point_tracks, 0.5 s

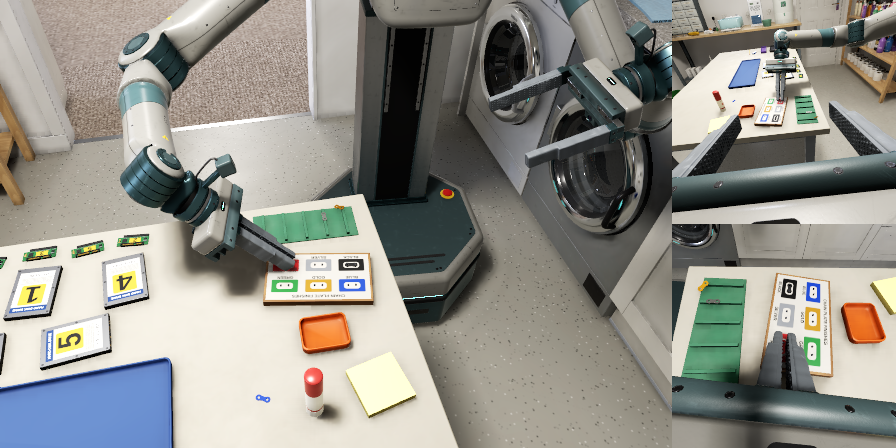R -85 59 920, 69 49 53, 2 72 -69, 6. L 278 -148 845, -94 34 8, -21 -73 65, 128. Camera 736, 1 -69 -72
0: (228.3, 223.2, 0.856)
1: (284.9, 252.2, 0.929)
2: (284.2, 264.1, 0.911)
10: (588.8, 100.2, 0.835)
11: (494.5, 100.1, 0.893)
12: (534.7, 159.2, 0.797)

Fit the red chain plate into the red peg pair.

0: (228.2, 220.0, 0.852)
1: (285.3, 247.0, 0.929)
2: (284.2, 263.9, 0.903)
10: (588.6, 100.4, 0.835)
11: (494.4, 100.3, 0.893)
12: (534.6, 159.5, 0.797)
